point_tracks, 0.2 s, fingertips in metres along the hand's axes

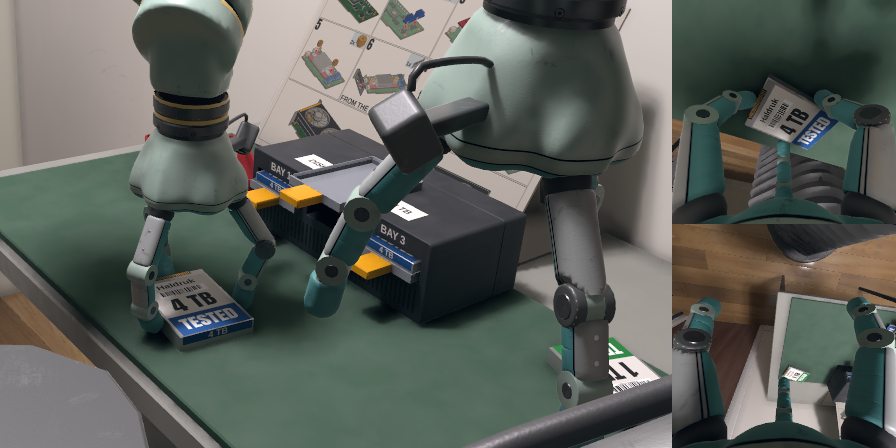R 74 47 462, -9 90 42, -31 -43 85, 142, tips 0 -82 147, 71 41 147, -71 41 147. L -129 58 838, -9 90 43, 99 5 10, 76, tips 0 47 147, 38 -22 146, -42 -24 147. Camera 448, 9 -90 -43
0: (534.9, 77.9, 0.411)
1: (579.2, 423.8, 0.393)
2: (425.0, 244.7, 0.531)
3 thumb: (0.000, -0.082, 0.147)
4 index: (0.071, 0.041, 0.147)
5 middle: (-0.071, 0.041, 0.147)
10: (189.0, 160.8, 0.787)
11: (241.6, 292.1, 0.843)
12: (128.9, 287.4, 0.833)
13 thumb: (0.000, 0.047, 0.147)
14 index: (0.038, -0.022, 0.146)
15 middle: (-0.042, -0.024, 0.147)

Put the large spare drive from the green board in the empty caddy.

0: (535.0, 78.0, 0.411)
1: (579.4, 424.0, 0.393)
2: (425.2, 244.6, 0.531)
10: (189.2, 160.9, 0.787)
11: (230.1, 291.7, 0.842)
12: (140.9, 288.0, 0.834)
13 thumb: (0.000, 0.027, 0.143)
14 index: (0.016, -0.009, 0.140)
15 middle: (-0.018, -0.010, 0.141)
